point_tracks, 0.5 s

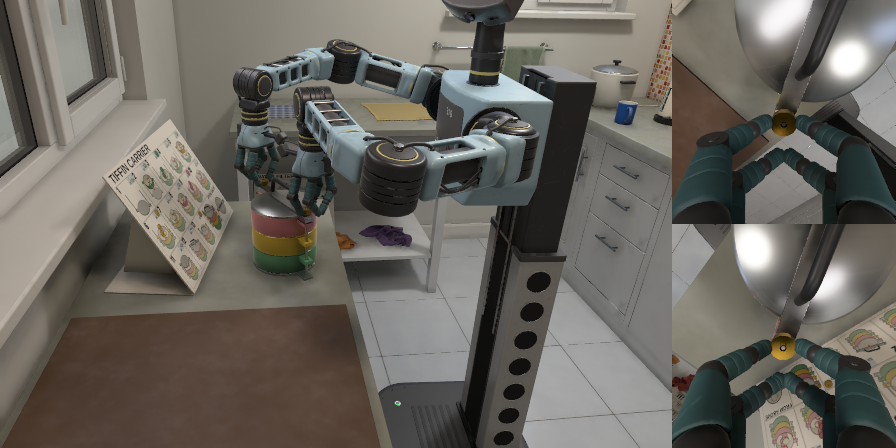R -188 -112 1266, -2 90 44, -58 35 -73, 19, tips 18 -18 130, 19 17 131, -19 5 126, -19 -5 126. L -48 -32 1109, -3 90 44, 59 -34 74, 19, tips 19 18 130, 19 -18 131, -19 -6 126, -19 6 126. Base. Camera 636, 2 -90 -44
0: (254.2, 127.3, 1.213)
1: (262.0, 174.0, 1.280)
2: (250.8, 178.6, 1.251)
3: (0.018, -0.018, 0.130)
4: (0.019, 0.017, 0.131)
5: (-0.019, 0.005, 0.126)
6: (-0.019, -0.005, 0.126)
10: (312.4, 153.2, 1.056)
11: (317.7, 204.9, 1.123)
12: (306.1, 211.0, 1.094)
13: (0.019, 0.018, 0.130)
14: (0.019, -0.018, 0.131)
15: (-0.019, -0.006, 0.126)
16: (-0.019, 0.006, 0.126)
base: (0.000, 0.000, 0.000)

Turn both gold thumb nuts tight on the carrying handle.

0: (263.3, 126.5, 1.219)
1: (269.7, 176.0, 1.268)
2: (260.7, 174.6, 1.275)
3: (0.019, -0.007, 0.127)
4: (0.019, 0.000, 0.124)
5: (-0.019, -0.002, 0.124)
6: (-0.019, 0.002, 0.123)
10: (302.2, 153.8, 1.050)
11: (307.9, 209.8, 1.099)
12: (297.1, 207.9, 1.106)
13: (0.019, 0.009, 0.127)
14: (0.019, -0.004, 0.125)
15: (-0.019, -0.002, 0.125)
16: (-0.019, 0.003, 0.125)
